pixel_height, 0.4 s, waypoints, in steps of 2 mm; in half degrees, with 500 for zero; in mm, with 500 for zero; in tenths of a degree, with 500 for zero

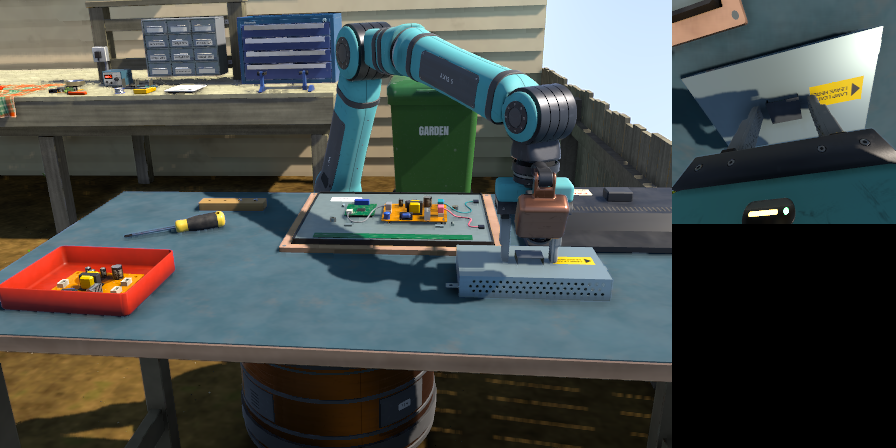R 295 397 948, 0 100 0, 99 0 -14, 64. Base. Camera 1296, -1 33 94, 100 4 0

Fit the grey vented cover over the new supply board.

R528252450500500500443 B500500500
